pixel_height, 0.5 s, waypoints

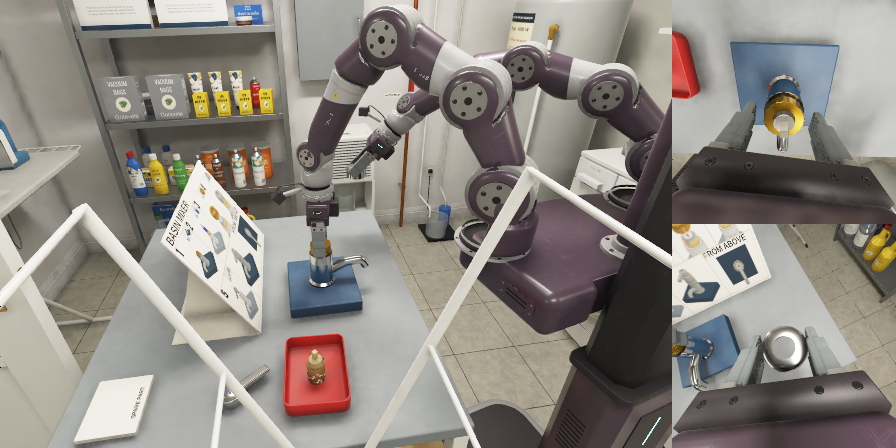R 44 416 1027, -65 75 9, 14 0 99, 54. L -50 499 769, 0 100 0, 1 0 100, 70. Base. Camera 643, -1 50 86, 100 3 0

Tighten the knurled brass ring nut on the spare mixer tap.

R354167228500500500490 L319239150500501500500 B500500500
